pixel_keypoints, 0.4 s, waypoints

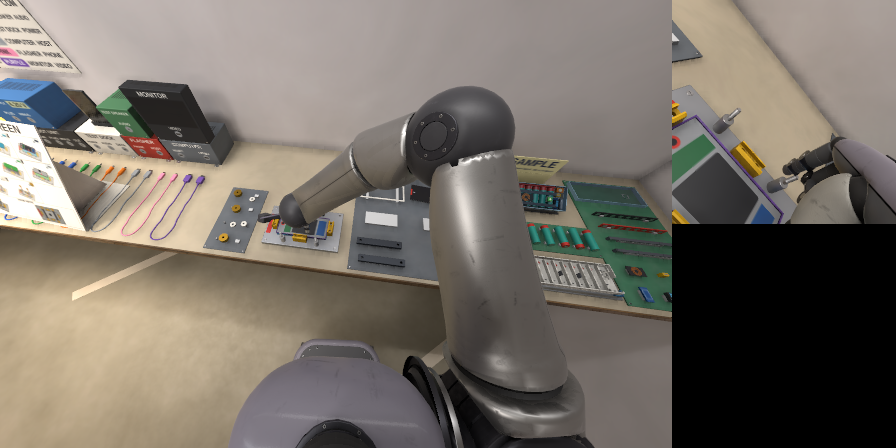R -71 -19 635, 0 52 85, 17 -84 51, 50, tips 12 -4 105, 12 82 106, 5 37 56, -8 35 50. Base. Head 2 58. Camera 597, 0 -53 -85

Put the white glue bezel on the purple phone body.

R469446495470505492477471499t501497499i500504499m500500505r500499504
